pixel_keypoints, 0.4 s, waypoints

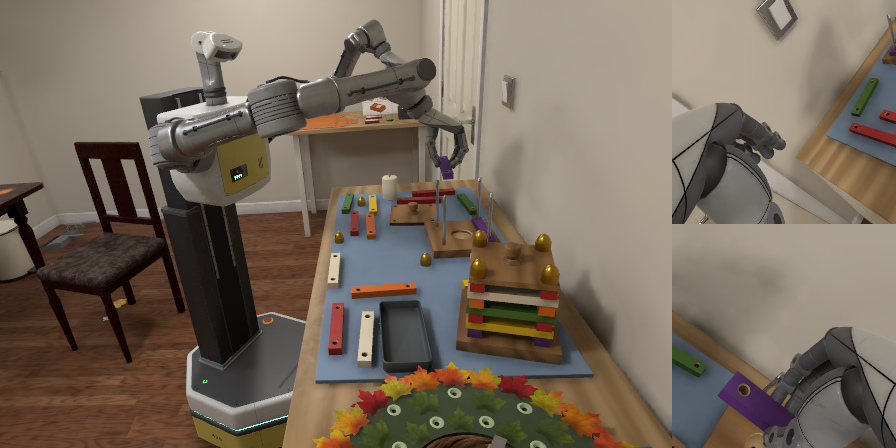R 283 -163 1119, 9 91 41, 99 -7 -8, 19, tips 16 33 134, 25 68 135, 6 67 135, -12 66 132. L 225 -464 1541, 8 91 42, -88 -13 46, 104, tips 9 10 133, 25 -112 135, 7 -113 135, -11 -113 131. Base. Camera 558, -8 -91 -42

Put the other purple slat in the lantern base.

R604343462599415464608413465t501521493i499489496m501494497r501496498 L561252500545305500578305500 B500500500
